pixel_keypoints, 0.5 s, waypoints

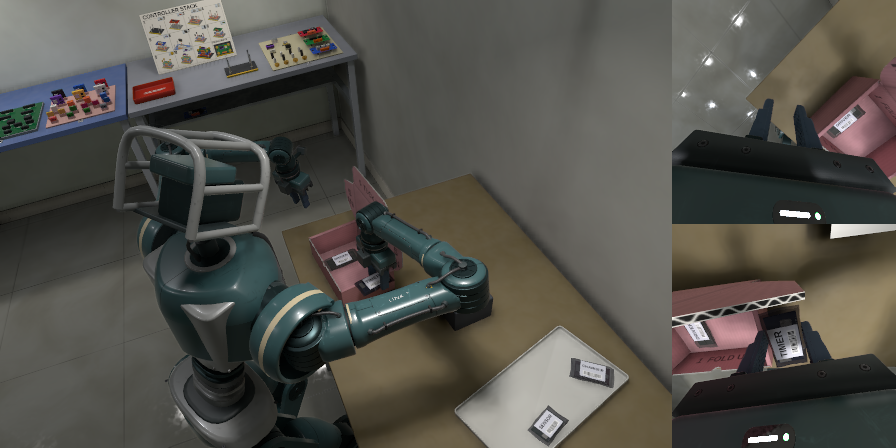R 109 138 1313, 12 73 67, 49 55 -68, 47. L -106 -69 1554, 21 63 75, 78 36 -52, 30. Base. Camera 1113, -12 -73 -67

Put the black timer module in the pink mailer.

R517500571517537565526558570 L453424500471469500458461500 B500500500
